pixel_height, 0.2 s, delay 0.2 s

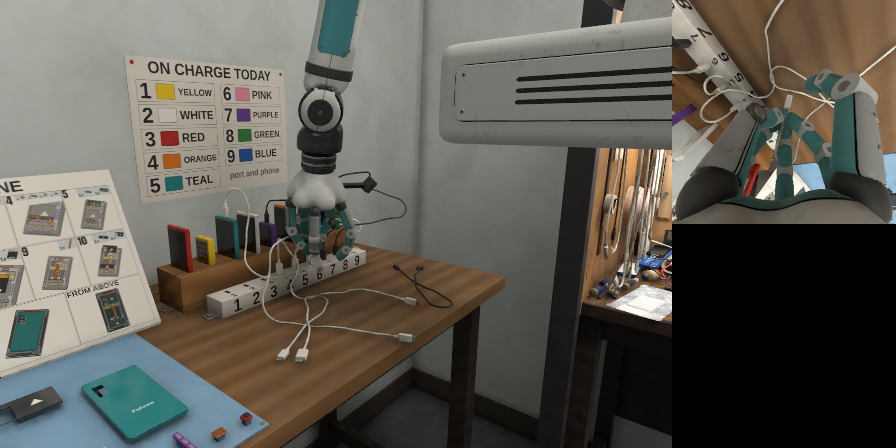R -43 231 796, -8 98 18, -60 10 -80, 0, tips 0 -6 145, 49 -16 147, 6 5 144, -5 9 145, -9 -1 146. Base. Camera 354, 0 23 97, 100 1 0

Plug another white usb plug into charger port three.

R291240127505533512499t500515490i500500500m491491491r506488492l514502492 B500500500
